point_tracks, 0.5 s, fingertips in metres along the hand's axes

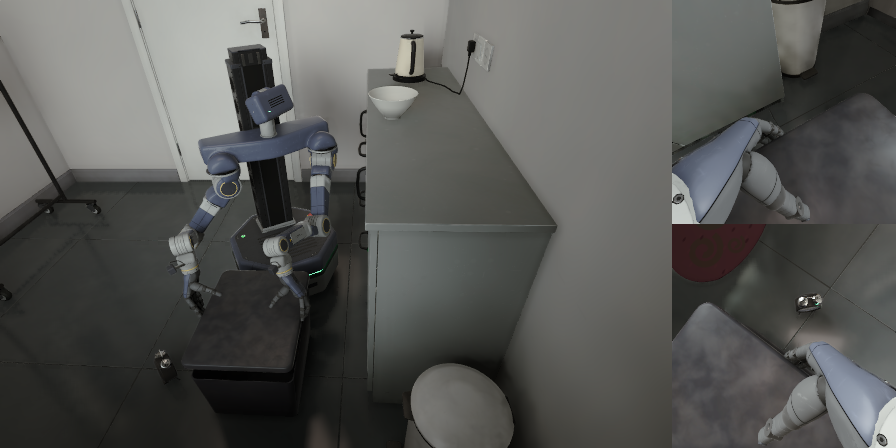R -453 287 1311, 74 65 15, -66 69 31, 96, tips 15 -12 123, 22 108 123, 4 107 125, -12 107 122, -28 104 102. L -172 308 1292, -35 90 25, -94 -35 -2, 96, tips 15 12 123, 21 -106 124, 4 -106 125, -13 -107 121, -28 -104 102. Camera 1353, -4 -81 -59
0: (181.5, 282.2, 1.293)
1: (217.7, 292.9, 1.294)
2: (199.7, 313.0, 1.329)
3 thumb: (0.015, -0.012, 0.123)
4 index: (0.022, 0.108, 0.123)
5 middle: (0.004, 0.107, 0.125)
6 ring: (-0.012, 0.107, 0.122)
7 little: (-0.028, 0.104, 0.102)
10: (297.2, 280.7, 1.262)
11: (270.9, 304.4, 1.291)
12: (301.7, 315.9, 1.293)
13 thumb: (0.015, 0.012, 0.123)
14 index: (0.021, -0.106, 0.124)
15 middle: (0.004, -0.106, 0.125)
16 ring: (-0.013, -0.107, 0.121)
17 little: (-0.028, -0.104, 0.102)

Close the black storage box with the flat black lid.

0: (184.9, 284.8, 1.299)
1: (220.8, 294.4, 1.299)
2: (204.9, 314.3, 1.333)
4 index: (0.021, 0.111, 0.121)
5 middle: (0.005, 0.077, 0.127)
10: (294.8, 282.6, 1.267)
11: (268.9, 305.8, 1.295)
12: (297.2, 317.3, 1.297)
13 thumb: (0.015, 0.013, 0.123)
14 index: (0.021, -0.091, 0.128)
15 middle: (0.005, -0.086, 0.126)
16 ring: (-0.012, -0.106, 0.122)
17 little: (-0.029, -0.104, 0.102)
